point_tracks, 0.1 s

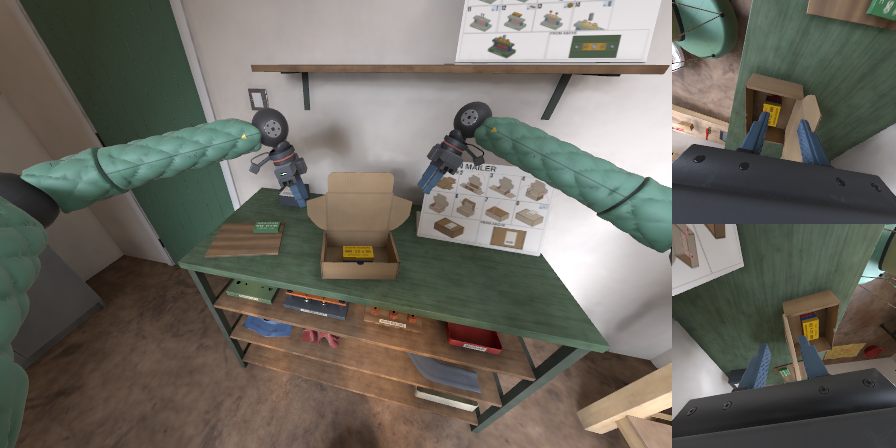R 277 -119 703, -41 76 51, -3 55 -83, 41. L -98 -75 667, 31 78 54, 2 -58 82, 40. Base. Head 3 35. Camera 563, 0 -81 -58
0: (449.1, 149.9, 0.641)
1: (420.6, 181.4, 0.728)
2: (426.5, 189.3, 0.677)
10: (284.8, 160.2, 0.602)
11: (303.5, 193.1, 0.692)
12: (300.7, 202.9, 0.642)
base: (0.000, 0.000, 0.000)
head: (0.046, 0.612)

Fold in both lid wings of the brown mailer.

0: (445.4, 155.1, 0.647)
1: (417.6, 185.6, 0.734)
2: (423.2, 193.9, 0.684)
10: (278.5, 155.8, 0.638)
11: (299.6, 187.0, 0.725)
12: (296.6, 195.7, 0.675)
head: (0.043, 0.612)
